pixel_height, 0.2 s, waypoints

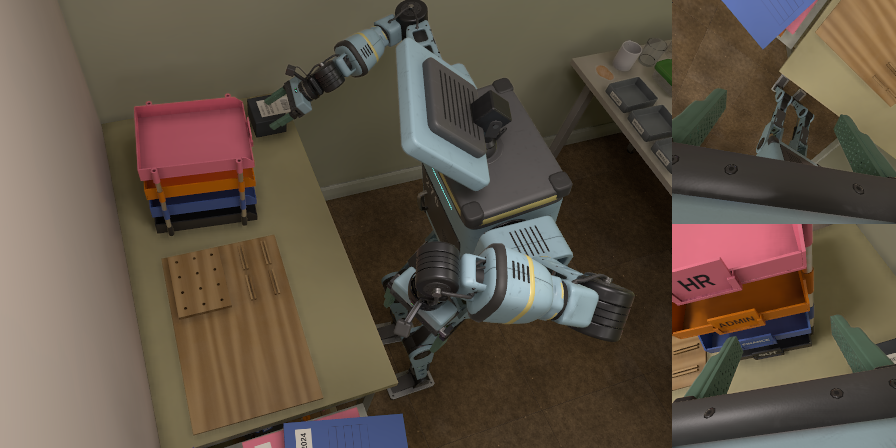R -81 1344 1277, -78 60 -17, -22 0 98, 90. L 230 1043 475, -1 100 0, -68 -1 73, 110. Base. Camera 1611, 7 83 55, 100 -8 0

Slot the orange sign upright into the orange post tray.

R271112267500500500500 L411322569 B500500500
